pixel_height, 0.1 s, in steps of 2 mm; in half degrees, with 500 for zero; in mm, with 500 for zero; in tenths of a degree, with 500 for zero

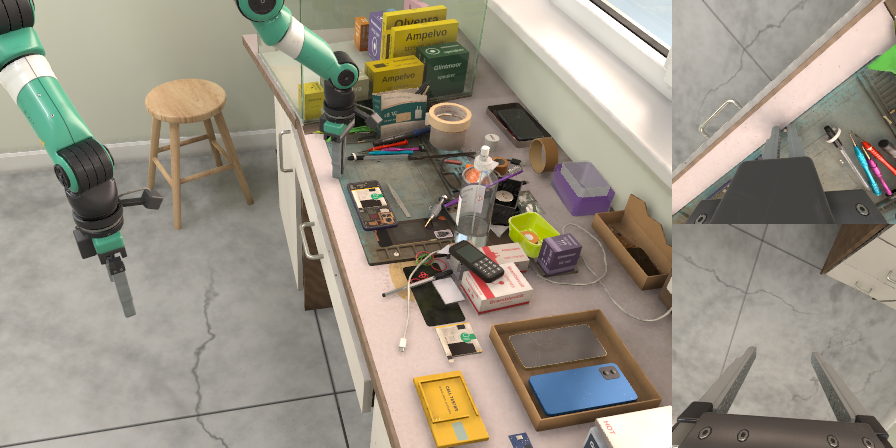R -333 760 742, 2 100 0, 48 -1 -88, 80. L 20 841 1205, 0 100 0, 40 0 92, 9. Base. Camera 1616, 1 64 77, 100 -2 0

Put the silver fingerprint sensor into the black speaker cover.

L338170388500476500501 B500500500
